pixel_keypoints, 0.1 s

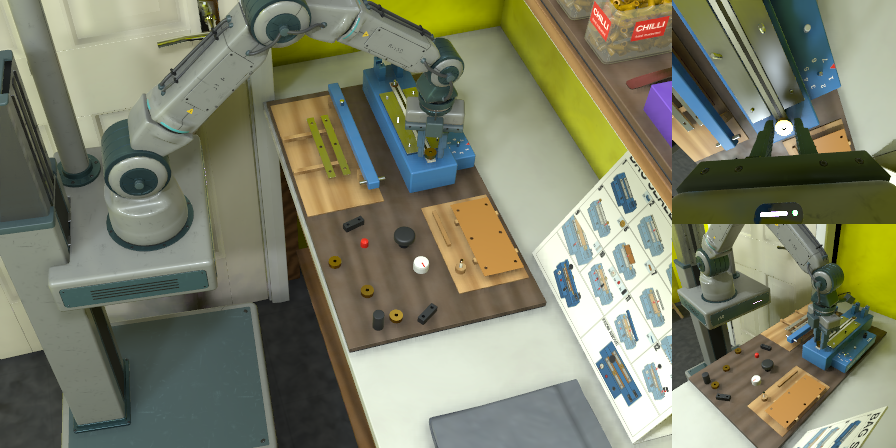R 190 -148 1812, 0 65 76, 100 7 -6, 28. Camera 1383, 0 -65 -76

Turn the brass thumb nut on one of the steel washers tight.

R598320498579386498607388498
